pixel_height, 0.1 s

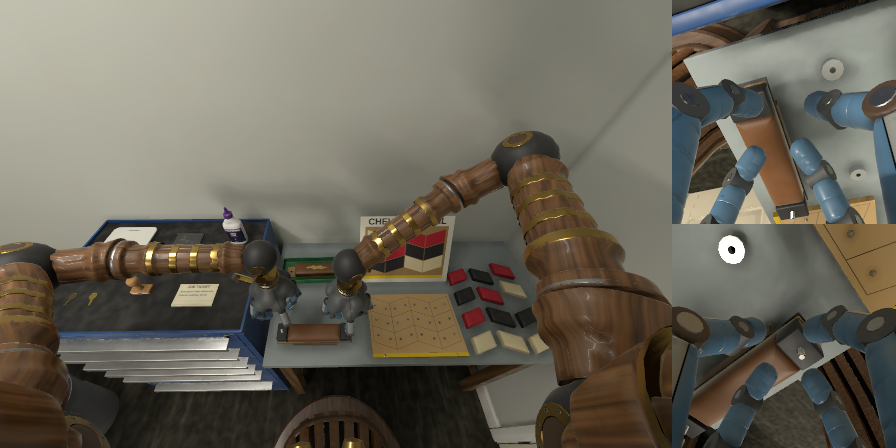R 34 762 312, 0 100 0, 12 0 -99, 51, tips 0 -34 179, 35 0 179, 0 36 179, -23 0 175. L -176 744 322, 1 100 -1, -50 1 87, 55, tips 0 37 179, 37 0 179, 0 -38 179, -22 0 176. Base. Camera 887, 0 73 68, 100 0 0

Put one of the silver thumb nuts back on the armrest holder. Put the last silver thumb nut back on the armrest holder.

R345304125500491500495t500502499i496500499m500496500r492500503 L280296158500454501493t500496500i496500500m500504500r490500503 B500500500
